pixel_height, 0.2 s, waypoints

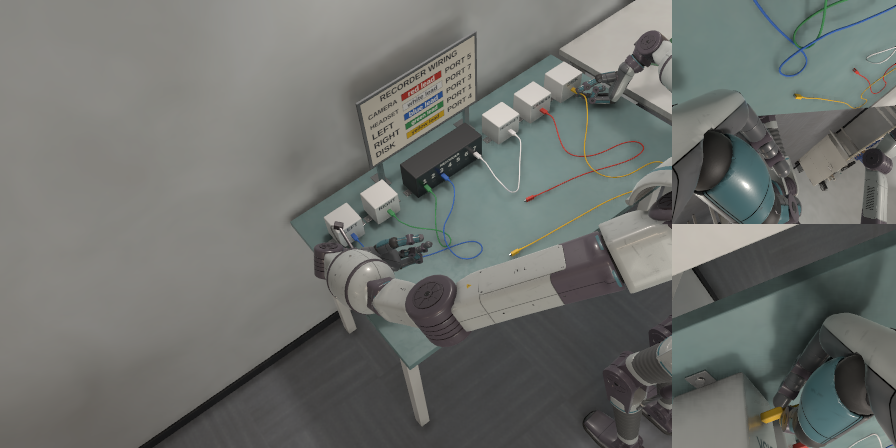R 550 1518 1596, -96 18 20, 7 88 -47, 0, tips 12 52 151, 26 68 155, 9 56 79. L -30 1346 929, 91 -41 3, -41 -91 -6, 11, tips 21 -36 153, 23 -80 155, 9 -54 93. Base. Camera 1560, -15 79 60, 98 19 0

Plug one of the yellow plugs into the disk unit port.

R580090043500500500500t511513496i502481493m500500500 L421242215500500500499t500499500m500500500 B500500500
